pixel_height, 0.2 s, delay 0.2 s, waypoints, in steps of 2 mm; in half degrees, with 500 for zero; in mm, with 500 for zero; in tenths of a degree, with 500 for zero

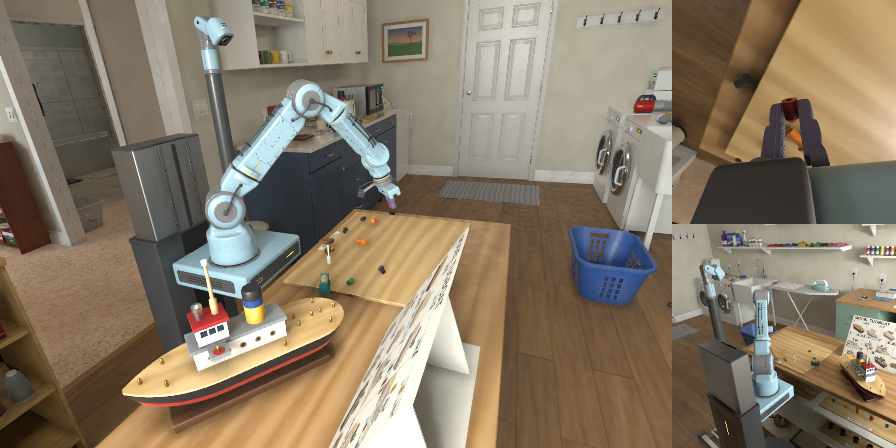R 175 478 1310, 30 95 10, 32 0 -95, 13. Base. Camera 1390, -2 39 92, 100 6 0

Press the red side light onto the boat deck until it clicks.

R382201476494503518487 B500500500
